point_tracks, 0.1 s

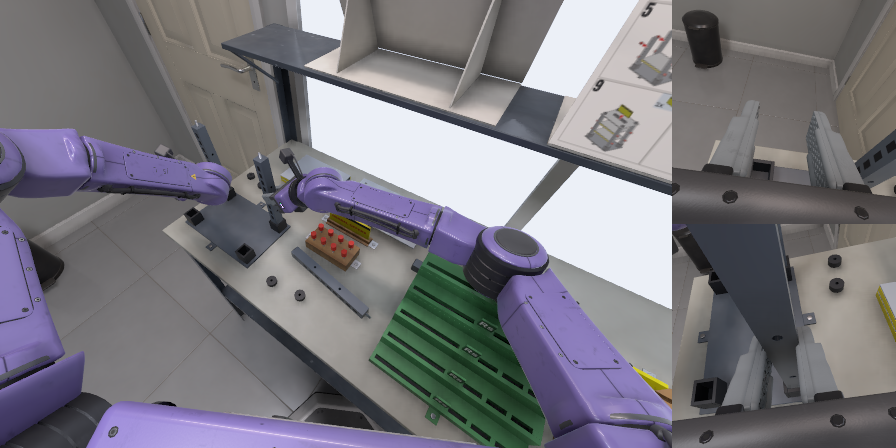R -166 -76 695, -68 -4 73, 58 -64 51, 25. L -422 -118 700, -74 -16 65, 58 -64 50, 43. Base. Head 6 52. Camera 649, 0 -62 -78
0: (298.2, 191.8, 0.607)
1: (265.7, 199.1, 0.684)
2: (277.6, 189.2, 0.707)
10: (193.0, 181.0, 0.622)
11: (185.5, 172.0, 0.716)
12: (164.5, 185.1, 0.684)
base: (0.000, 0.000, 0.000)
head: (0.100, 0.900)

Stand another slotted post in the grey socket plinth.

0: (298.1, 192.6, 0.610)
1: (269.3, 197.3, 0.693)
2: (274.6, 192.8, 0.703)
10: (193.1, 181.0, 0.623)
11: (185.7, 172.0, 0.717)
12: (164.6, 185.1, 0.685)
